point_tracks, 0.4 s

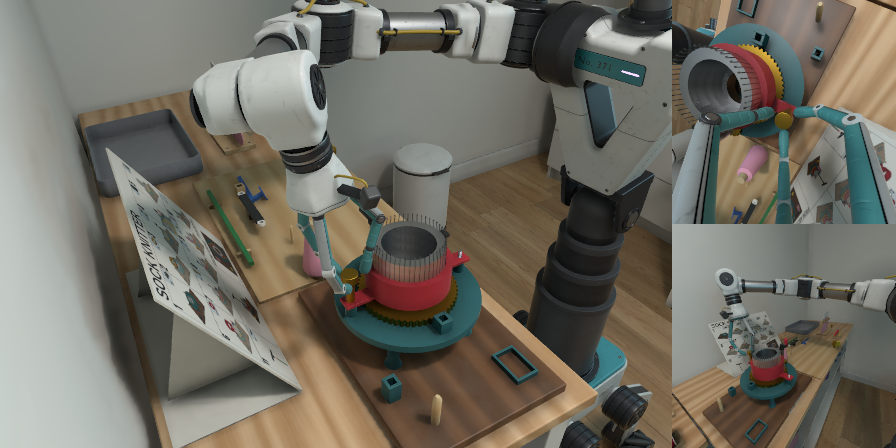R 18 71 731, 24 72 65, -90 41 -12, 32, tips 0 -23 200, 19 11 199, -19 11 200. Base. Camera 648, -5 -81 -58
0: (326.3, 210.5, 0.654)
1: (364.2, 265.1, 0.734)
2: (331.2, 280.5, 0.728)
3: (0.000, -0.023, 0.200)
4: (0.019, 0.011, 0.199)
5: (-0.019, 0.011, 0.200)
base: (0.000, 0.000, 0.000)

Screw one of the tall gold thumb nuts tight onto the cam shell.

0: (326.2, 212.1, 0.656)
1: (355.8, 261.2, 0.748)
2: (339.7, 287.8, 0.718)
3: (0.000, -0.022, 0.200)
4: (0.019, 0.012, 0.199)
